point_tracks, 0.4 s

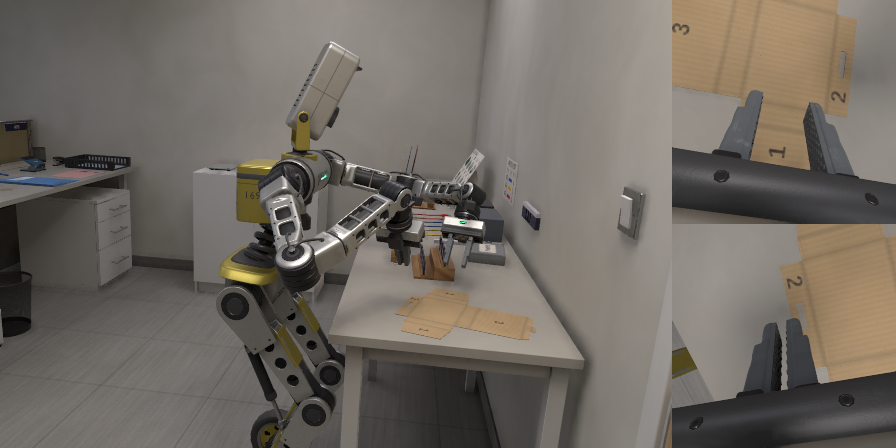R 172 91 1436, 17 75 64, 90 14 -40, 7. L 320 101 1517, -31 87 -38, -91 -14 40, 36. Base. Camera 1337, 5 -97 -23
0: (398.0, 223.4, 1.359)
1: (397.8, 257.8, 1.441)
2: (407.8, 259.5, 1.430)
10: (464.1, 221.5, 1.562)
11: (444.0, 258.8, 1.528)
12: (464.8, 262.3, 1.505)
base: (0.000, 0.000, 0.000)

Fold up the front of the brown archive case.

0: (398.3, 239.8, 1.405)
1: (399.0, 272.3, 1.486)
2: (406.3, 273.7, 1.479)
10: (458.9, 248.9, 1.547)
11: (439.0, 286.6, 1.506)
12: (460.1, 290.4, 1.485)
